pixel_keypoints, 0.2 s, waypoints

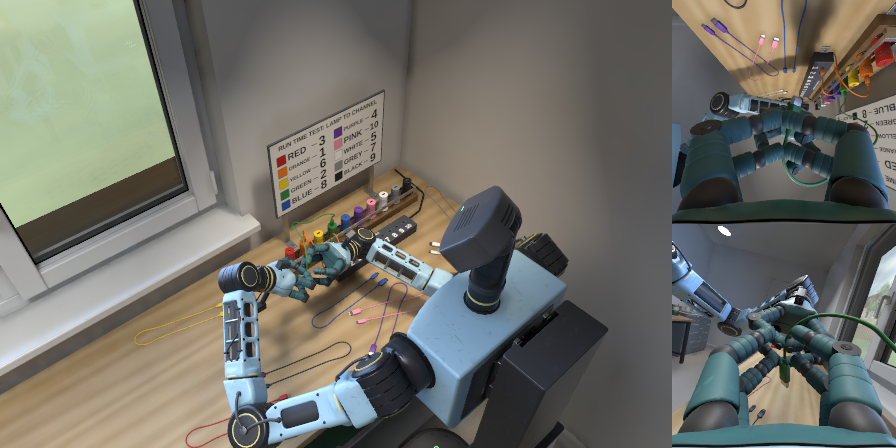R -62 113 1364, -59 28 -76, -68 -67 29, 15, tips 18 -16 132, 19 16 131, -19 15 131, -19 -15 131. L -72 135 1371, 61 8 78, -64 -53 56, 0, tips 19 4 110, 19 -7 111, -19 -7 108, -19 7 109. Base. Camera 1294, -2 -71 -70

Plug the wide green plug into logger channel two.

R502545498479577497467559498t500500500i500500500m500500500r500500500 L435580500466576502473585499t500495496i500508494m500505497r500495497 B500500500
